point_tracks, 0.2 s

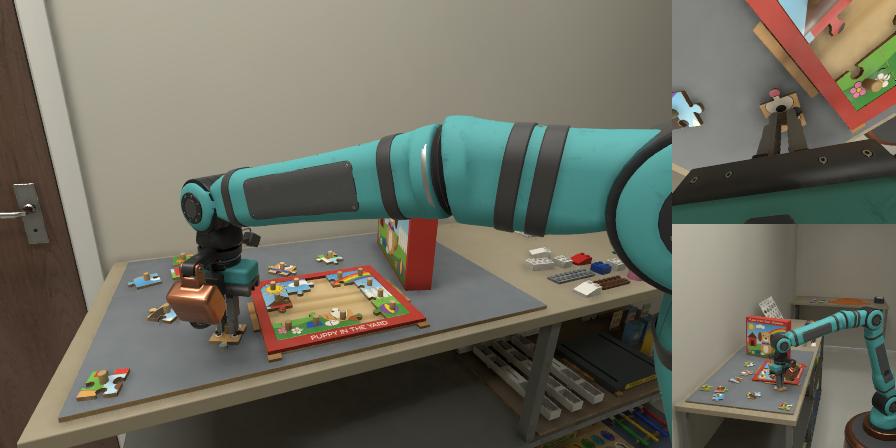R -192 178 631, -1 95 31, 98 6 -16, 10. Camera 400, 1 -95 -31
0: (220.7, 261.4, 0.594)
1: (218.7, 322.6, 0.634)
2: (234.8, 324.5, 0.629)

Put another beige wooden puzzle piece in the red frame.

0: (221.3, 251.6, 0.591)
1: (222.0, 314.1, 0.630)
2: (232.8, 315.4, 0.626)
